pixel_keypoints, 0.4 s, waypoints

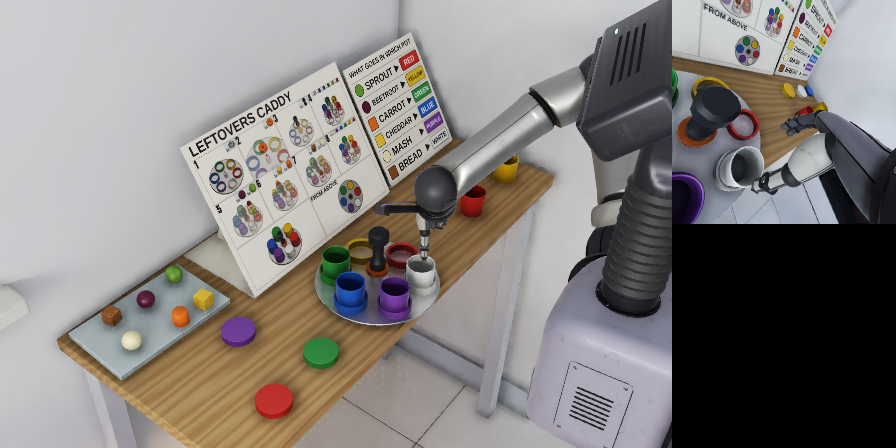R 162 25 1352, 0 79 61, 20 -60 77, 74, tips 12 -4 104, 20 82 106, 5 82 105, -8 34 52. Base. Camera 950, 0 -79 -61

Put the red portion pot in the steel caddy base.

R628364577610460580633429565t500500500i500500500m500500500r500500504 B500500500
